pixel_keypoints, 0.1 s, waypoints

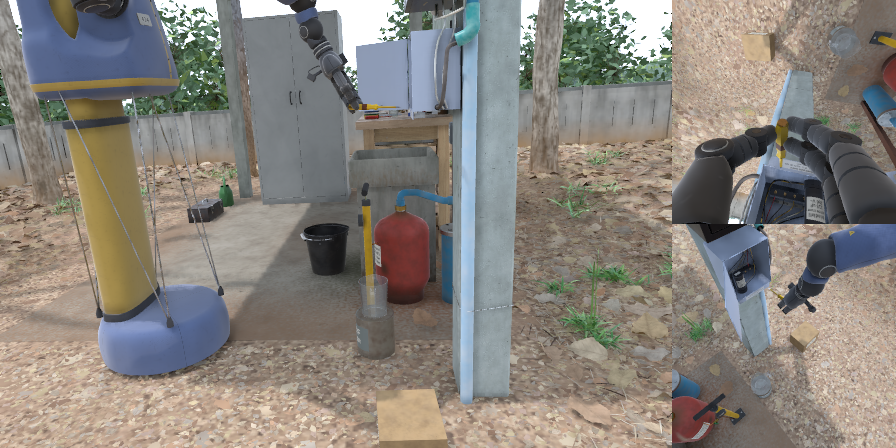R 58 -377 1476, 52 85 7, 9 -14 99, 8, tips 0 -19 176, 15 11 178, -15 11 178. Camera 1055, -7 -96 -27

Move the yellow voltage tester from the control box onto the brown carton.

R495271500514320503515321497t500528486i500478489m500479490
